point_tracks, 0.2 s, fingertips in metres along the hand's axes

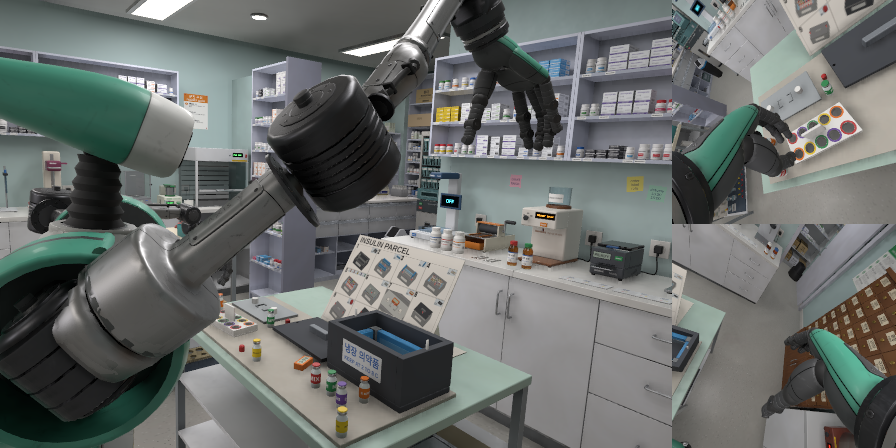R 239 -123 658, -5 99 15, 92 -1 38, 96, tips 15 -12 123, 21 106 124, 4 106 125, -13 107 122, -28 104 102. L -352 167 1342, -13 99 11, -68 -1 -73, 21, tips 15 -29 124, 24 -65 125, 6 -65 125, -10 -41 66, -21 -39 60. Base. Camera 523, 4 -99 -15
0: (509.2, 51.0, 0.641)
1: (467.9, 135.6, 0.636)
2: (531.3, 140.2, 0.681)
3 thumb: (0.015, -0.012, 0.123)
4 index: (0.021, 0.106, 0.124)
5 middle: (0.004, 0.106, 0.125)
6 ring: (-0.013, 0.107, 0.122)
7 little: (-0.028, 0.104, 0.102)
10: (219.5, 239.8, 1.329)
11: (209.0, 280.5, 1.326)
12: (221.2, 279.4, 1.357)
13 thumb: (0.015, -0.029, 0.124)
14 index: (0.024, -0.065, 0.125)
15 middle: (0.006, -0.065, 0.125)
16 ring: (-0.010, -0.041, 0.066)
17 little: (-0.021, -0.039, 0.060)
base: (0.000, 0.000, 0.000)

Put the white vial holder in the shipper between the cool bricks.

0: (509.2, 50.8, 0.640)
1: (468.0, 135.4, 0.636)
2: (531.4, 140.0, 0.680)
10: (223.1, 241.9, 1.327)
11: (214.6, 283.0, 1.327)
12: (226.8, 281.3, 1.357)
15 middle: (0.007, -0.064, 0.125)
